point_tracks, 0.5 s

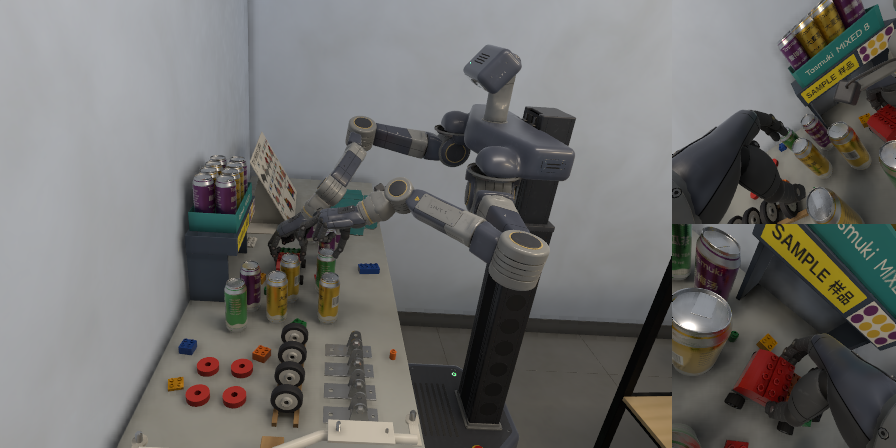R -138 96 1394, -5 91 41, -100 -5 -1, 57, tips 15 12 124, 24 84 125, 7 84 125, -10 43 56, -22 42 51. L -39 55 1153, -43 82 38, 91 39 18, 73, tips 15 -3 125, 24 -91 125, 6 -91 125, -10 -40 66, -21 -39 60. Base. Camera 1568, 6 -91 -42
0: (288.7, 218.2, 1.345)
1: (301.4, 256.0, 1.394)
2: (275.3, 254.6, 1.394)
3: (0.015, 0.012, 0.124)
4: (0.024, 0.084, 0.125)
5: (0.007, 0.084, 0.125)
6: (-0.010, 0.043, 0.056)
7: (-0.022, 0.042, 0.051)
10: (340.0, 204.4, 1.108)
11: (336.2, 252.5, 1.162)
12: (301.4, 238.1, 1.145)
13: (0.015, -0.003, 0.125)
14: (0.024, -0.091, 0.125)
15: (0.006, -0.091, 0.125)
16: (-0.010, -0.040, 0.066)
17: (-0.021, -0.039, 0.060)
base: (0.000, 0.000, 0.000)

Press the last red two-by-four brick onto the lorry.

0: (289.3, 222.2, 1.353)
1: (299.6, 259.1, 1.404)
2: (278.7, 258.1, 1.404)
3: (0.018, 0.051, 0.114)
4: (0.023, 0.062, 0.123)
5: (0.006, 0.065, 0.120)
6: (-0.011, 0.042, 0.056)
7: (-0.021, 0.042, 0.051)
10: (339.9, 204.4, 1.108)
11: (336.1, 252.5, 1.162)
12: (301.4, 238.1, 1.145)
14: (0.024, -0.091, 0.126)
15: (0.007, -0.091, 0.125)
16: (-0.010, -0.041, 0.066)
